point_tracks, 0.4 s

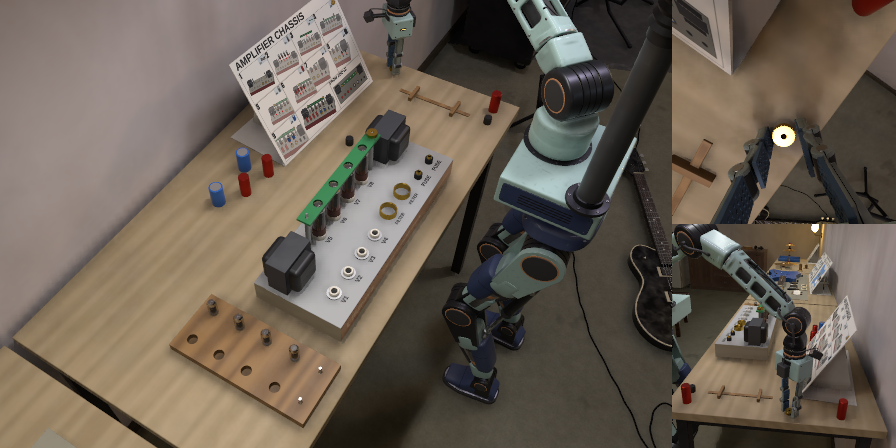R 173 -481 1893, 1 62 79, -29 -75 59, 31. Base. Camera 2040, 0 -62 -79
0: (395.4, 28.7, 1.798)
1: (395.6, 68.2, 1.878)
2: (389.9, 58.0, 1.908)
base: (0.000, 0.000, 0.000)

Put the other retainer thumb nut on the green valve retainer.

0: (395.5, 28.2, 1.797)
1: (394.7, 65.8, 1.882)
2: (390.9, 59.1, 1.901)
